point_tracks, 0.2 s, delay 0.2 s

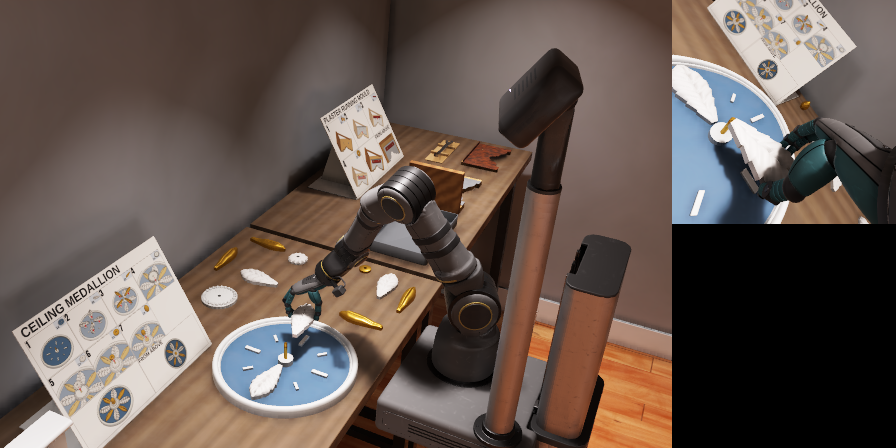R -78 215 1772, -4 88 48, -97 -14 18, 48, tips 12 9 105, 18 69 105, 3 69 105. Base. Camera 1146, 4 -88 -48
0: (303.3, 270.6, 1.715)
1: (316.3, 315.7, 1.766)
2: (288.6, 311.1, 1.778)
3: (0.012, 0.009, 0.105)
4: (0.018, 0.069, 0.105)
5: (0.003, 0.069, 0.105)
base: (0.000, 0.000, 0.000)

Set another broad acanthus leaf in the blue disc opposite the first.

0: (305.4, 288.8, 1.755)
1: (314.3, 333.1, 1.803)
2: (295.0, 326.7, 1.822)
3: (0.014, 0.028, 0.102)
4: (0.017, 0.057, 0.104)
5: (0.003, 0.062, 0.104)
